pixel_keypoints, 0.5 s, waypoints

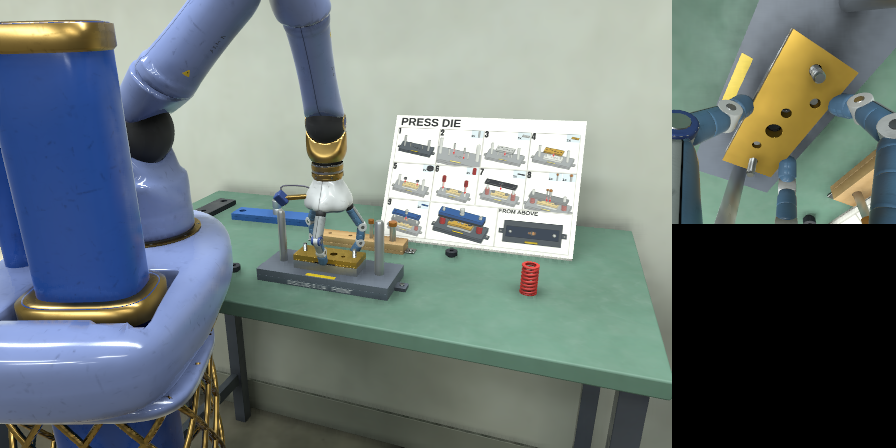R -11 52 1066, 3 94 35, 37 -34 87, 71, tips 0 -36 147, 38 27 147, -39 27 147. Base. Camera 469, -3 -94 -34

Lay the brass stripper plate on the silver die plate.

R491451502477561475508518523t500464498i523511498m478511498 B500500500
